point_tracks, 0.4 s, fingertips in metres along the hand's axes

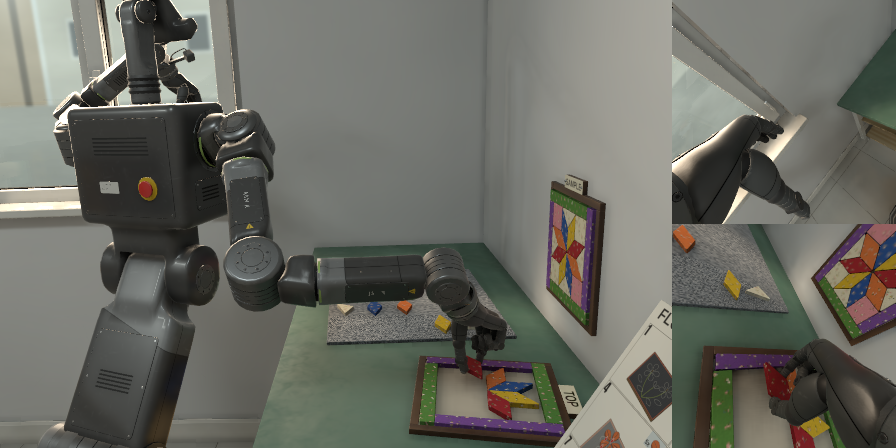R 249 251 989, 4 97 23, 74 -19 64, 19, tips 15 23 124, 15 69 125, 7 44 70, -10 41 63, -21 40 57. L -426 -306 1580, 5 97 23, -39 23 -89, 96, tips 15 12 123, 21 -106 124, 4 -106 125, -13 -107 122, -28 -104 102. Base. Camera 527, -4 -97 -23
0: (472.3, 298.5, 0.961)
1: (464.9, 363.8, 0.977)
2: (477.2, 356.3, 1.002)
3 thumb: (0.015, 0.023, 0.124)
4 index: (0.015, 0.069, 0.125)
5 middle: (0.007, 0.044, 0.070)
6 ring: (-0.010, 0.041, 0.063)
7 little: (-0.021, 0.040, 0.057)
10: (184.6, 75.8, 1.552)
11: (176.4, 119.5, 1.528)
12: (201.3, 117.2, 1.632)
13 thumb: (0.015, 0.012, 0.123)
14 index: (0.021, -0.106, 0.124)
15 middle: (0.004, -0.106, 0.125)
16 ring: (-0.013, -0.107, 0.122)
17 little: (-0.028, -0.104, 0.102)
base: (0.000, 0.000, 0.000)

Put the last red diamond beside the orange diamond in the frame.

0: (475.3, 305.0, 0.954)
1: (470.4, 369.3, 0.974)
2: (477.9, 364.5, 0.990)
3 thumb: (0.015, 0.026, 0.124)
4 index: (0.015, 0.066, 0.124)
5 middle: (0.007, 0.044, 0.071)
10: (184.5, 75.9, 1.552)
11: (176.3, 119.6, 1.528)
12: (201.2, 117.2, 1.632)
